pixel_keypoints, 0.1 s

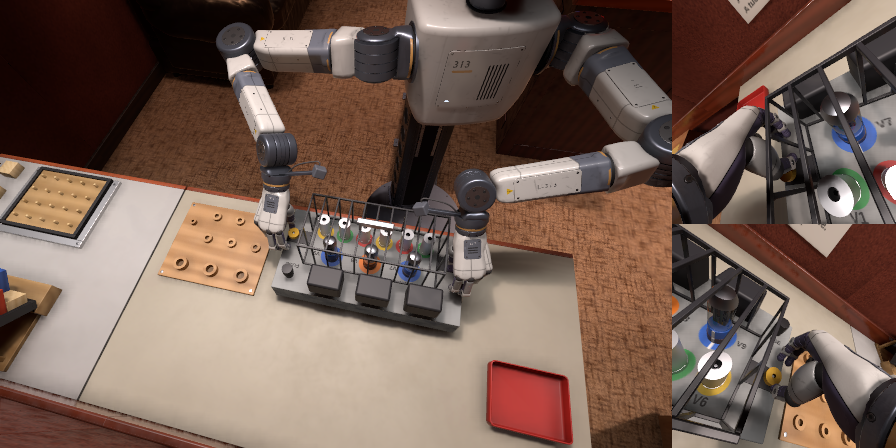R -120 28 868, 13 49 86, -31 84 -44, 37, tips 15 21 125, 24 73 126, 6 72 125, -10 40 66, -21 39 60. L 270 118 799, 8 46 89, -3 -89 46, 28, tips 18 -29 123, 24 -72 125, 6 -73 125, -10 -40 66, -21 -39 60. Base. Camera 854, -4 -47 -88

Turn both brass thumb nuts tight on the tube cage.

R438479497454507493448528501t506514497i500499500m500500500r500500500l500500500 L631538509615551510620585506t500508502m500500500l500500500 B500500500
